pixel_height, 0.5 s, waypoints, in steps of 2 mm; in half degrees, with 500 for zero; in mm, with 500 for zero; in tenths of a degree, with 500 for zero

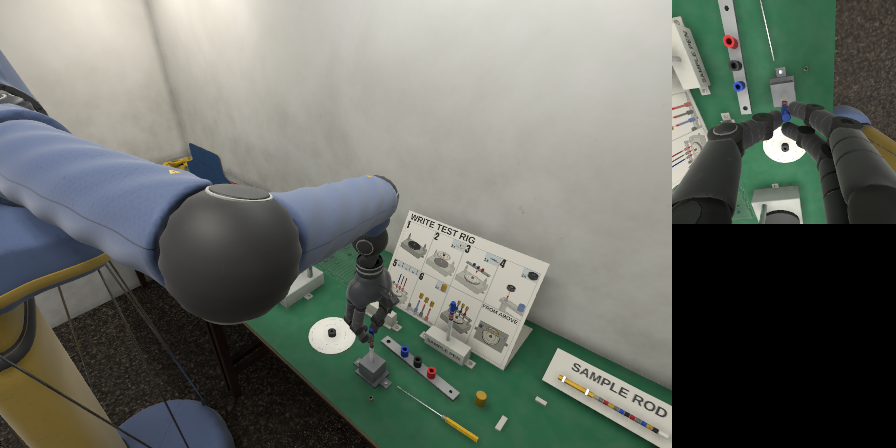R 46 688 635, 0 100 0, -84 0 -55, 0, tips 0 -12 177, 15 14 178, -15 7 177. Base. Camera 1653, -3 52 85, 100 5 0

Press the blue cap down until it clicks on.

R369326484500500500499t500505498i500495498m500500500 B500500500
